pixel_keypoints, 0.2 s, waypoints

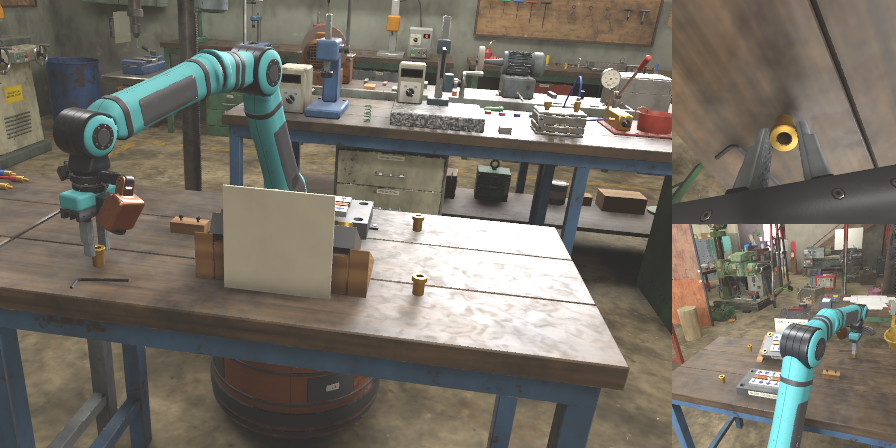R -463 44 1151, -5 93 36, 40 -31 86, 26. Base. Camera 524, 5 -93 -36

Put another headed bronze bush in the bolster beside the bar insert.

R262420499264512508271506490 B500499500
